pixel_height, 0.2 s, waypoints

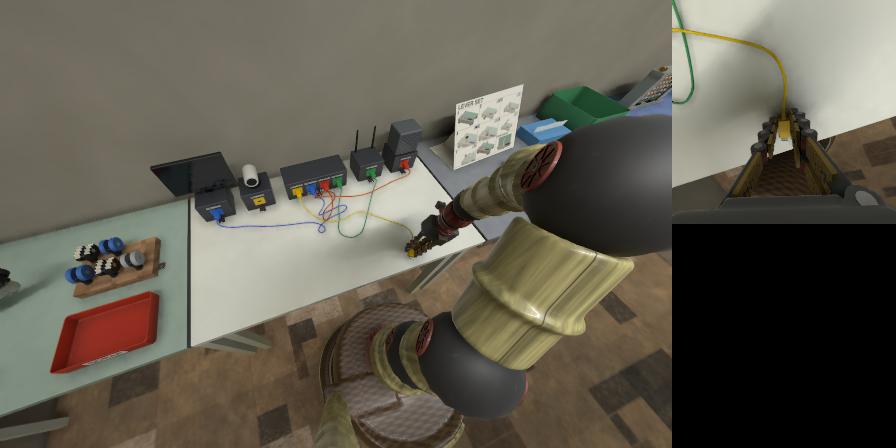R 277 725 365, -26 97 3, 96 26 -14, 20. Base. Camera 749, 0 84 54, 100 0 0

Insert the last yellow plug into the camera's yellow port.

R411248020499501492497 B500500500
